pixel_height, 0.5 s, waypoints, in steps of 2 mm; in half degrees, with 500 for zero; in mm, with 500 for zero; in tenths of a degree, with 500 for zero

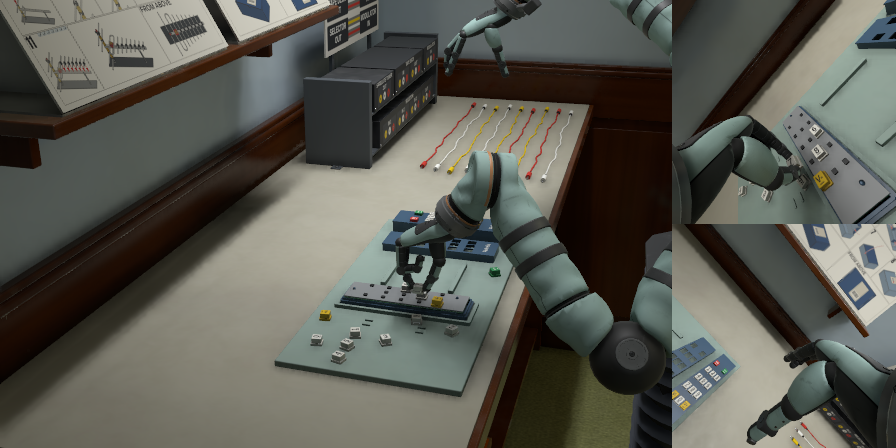R 243 335 1575, 0 100 0, -96 0 30, 81, tips 13 -10 103, 18 89 104, 3 90 105. L 108 564 1185, -3 100 1, 94 3 -33, 4, tips 13 -27 104, 13 -49 105, 6 -37 57. Base. Camera 1429, -1 37 93, 100 2 0

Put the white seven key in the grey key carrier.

R476070547 L418285428501501500496t500495498i501505498m500500500 B500500500
